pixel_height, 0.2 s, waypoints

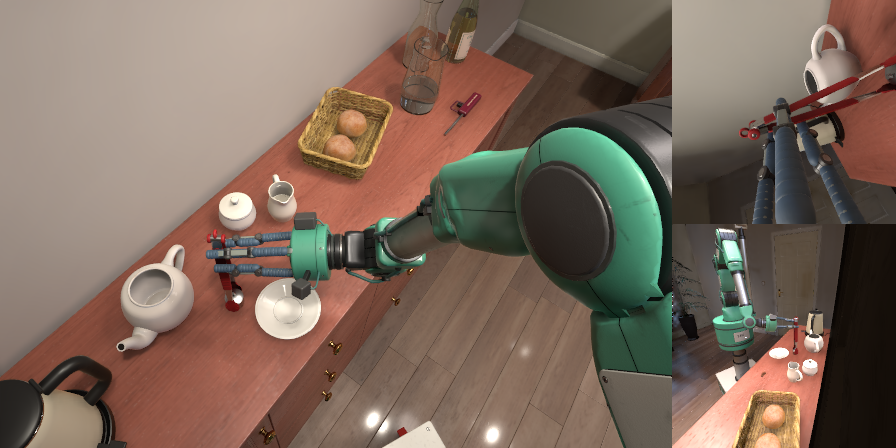R -168 707 398, -99 16 2, 15 89 42, 35. Camera 930, 5 83 56, 100 -6 0

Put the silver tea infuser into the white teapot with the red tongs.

R218252233500500500494
